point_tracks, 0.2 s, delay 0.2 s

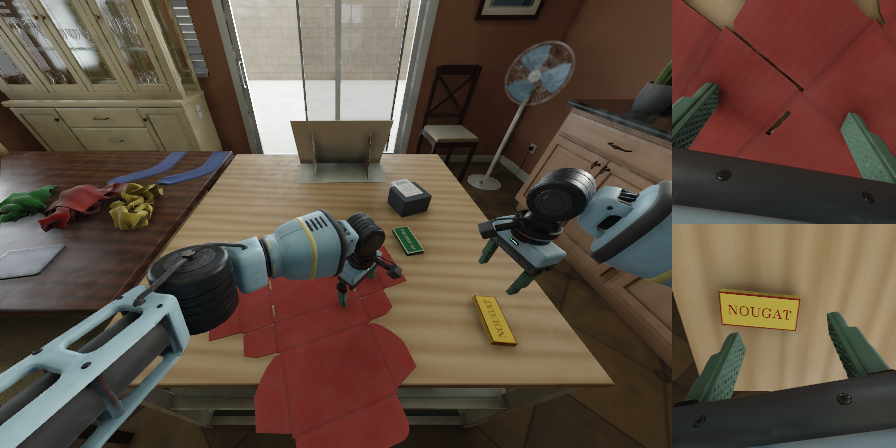R 360 109 497, 1 75 66, -23 -64 73, 74. L 60 176 617, 0 75 67, -70 48 -53, 110. Base. Head 0 42. Camera 558, 0 -74 -67
0: (527.9, 233.1, 0.417)
1: (514.7, 290.3, 0.462)
2: (482.3, 256.3, 0.531)
10: (359.7, 258.9, 0.538)
11: (340.6, 302.6, 0.583)
12: (371.0, 272.7, 0.652)
base: (0.000, 0.000, 0.000)
head: (0.001, 0.733)

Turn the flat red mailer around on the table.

0: (521.6, 229.9, 0.425)
1: (503.4, 287.1, 0.469)
2: (482.9, 253.0, 0.539)
10: (346.7, 257.1, 0.560)
11: (335.8, 303.8, 0.594)
12: (353.7, 267.9, 0.683)
head: (-0.001, 0.734)
